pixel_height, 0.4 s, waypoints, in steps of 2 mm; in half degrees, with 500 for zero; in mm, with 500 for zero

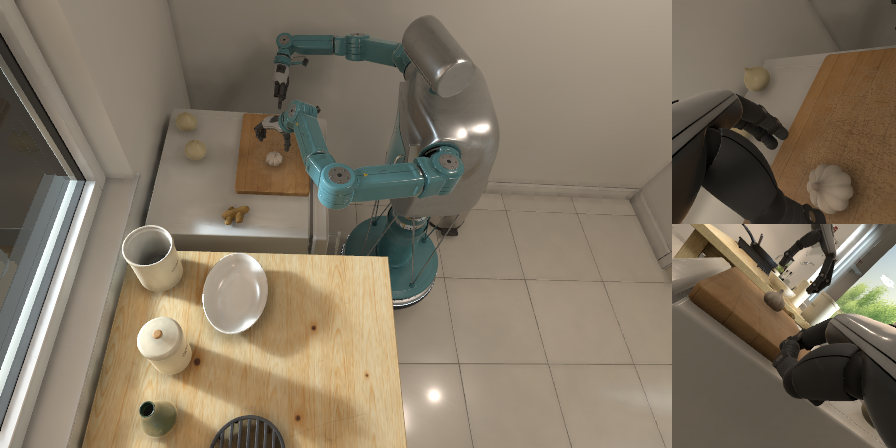R -89 1222 1332, -7 88 -46, -13 -47 -87, 0, tips 32 78 95, 28 106 124, 5 40 64. L -83 1115 1024, 0 100 0, 87 0 -49, 77, tips 15 -1 124, 21 -94 126, 4 -93 125. Camera 2086, 9 84 54, 99 -11 0

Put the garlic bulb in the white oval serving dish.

R278101432t500500500i501504498m500501500 L274157447500501499499t500500500i500501499m500500500
